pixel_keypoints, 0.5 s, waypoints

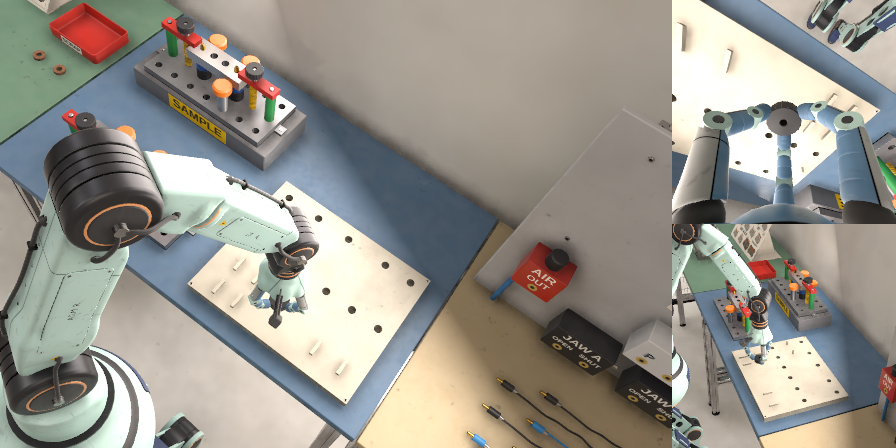R -109 145 1129, -15 50 85, -79 -58 20, 32, tips 0 -24 146, 22 13 146, -20 12 146. Base. Camera 1149, 16 -49 -86

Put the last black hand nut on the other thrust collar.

R384462509394513514375510502t500514494i483489492m517488491 B500500500
